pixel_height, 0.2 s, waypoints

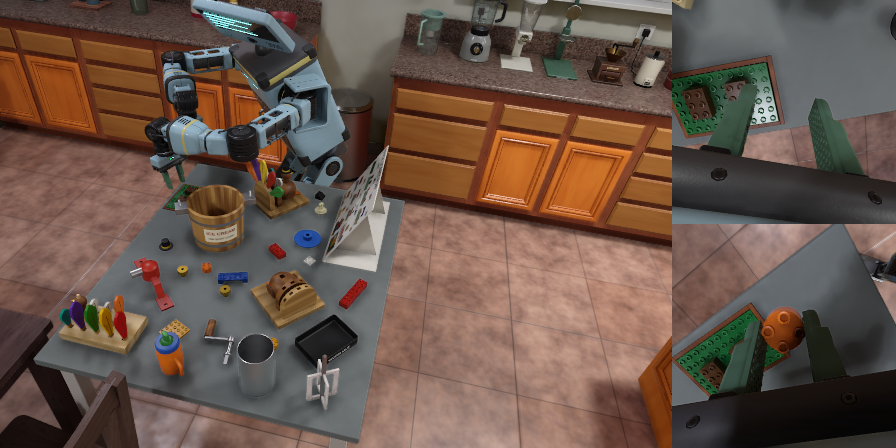R -521 1039 1735, -11 99 12, 57 -3 82, 31. L -511 1044 1480, 14 99 -3, -61 6 -79, 44. Base. Camera 1202, 4 63 78, 100 -7 0

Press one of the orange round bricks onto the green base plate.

R184167093505513510470 L167182208505523510500 B500500500
